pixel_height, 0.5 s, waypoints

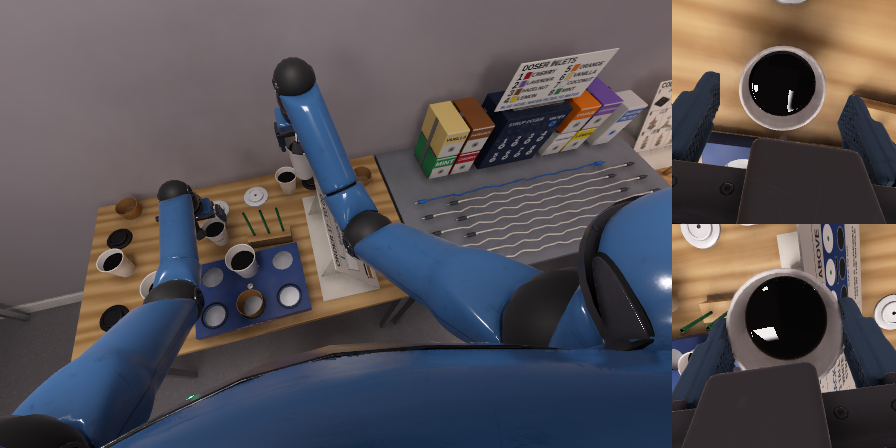R -92 546 557, -7 96 28, 97 -1 25, 80. L -417 817 481, -6 97 24, 97 0 25, 94. Base. Head -14 60. Camera 954, 0 87 50, 100 0 0

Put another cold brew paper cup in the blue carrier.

R277208281500500500498 L207220138 B500500500
